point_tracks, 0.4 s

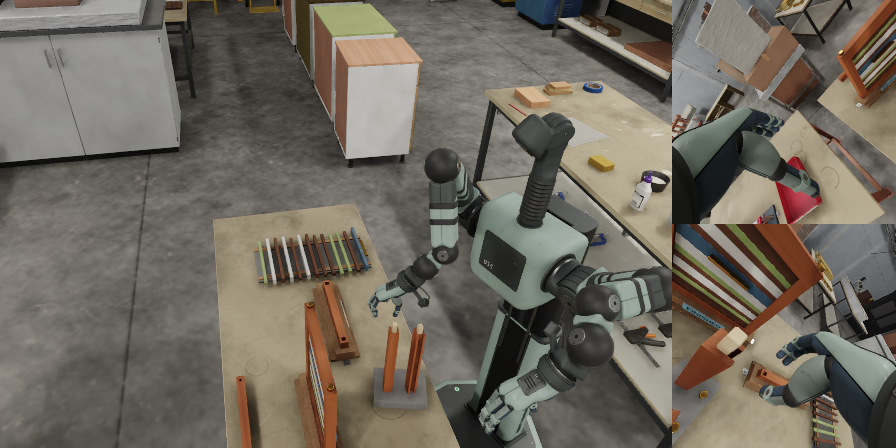R 142 255 1526, -1 80 61, -99 -7 7, 42, tips 13 11 104, 20 66 105, 5 66 105, -9 34 55. L 312 341 956, -1 79 61, 97 -13 19, 81, tips 13 10 103, 18 -89 104, 3 -89 105, -11 -90 102. Base. Camera 1422, 2 -79 -61
0: (387.3, 281.4, 1.453)
1: (395.1, 312.7, 1.523)
2: (373.4, 310.8, 1.528)
3: (0.013, 0.011, 0.104)
4: (0.020, 0.066, 0.105)
5: (0.005, 0.066, 0.105)
6: (-0.009, 0.034, 0.055)
10: (522.7, 370.4, 0.883)
11: (532.9, 406.5, 0.966)
12: (482.0, 417.5, 0.947)
13: (0.013, 0.010, 0.103)
14: (0.018, -0.089, 0.104)
15: (0.003, -0.089, 0.105)
16: (-0.011, -0.090, 0.102)
base: (0.000, 0.000, 0.000)

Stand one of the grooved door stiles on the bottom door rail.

0: (397.9, 279.4, 1.368)
1: (405.8, 311.9, 1.440)
2: (382.9, 311.7, 1.440)
10: (522.6, 370.5, 0.883)
11: (532.9, 406.7, 0.966)
12: (481.9, 417.7, 0.947)
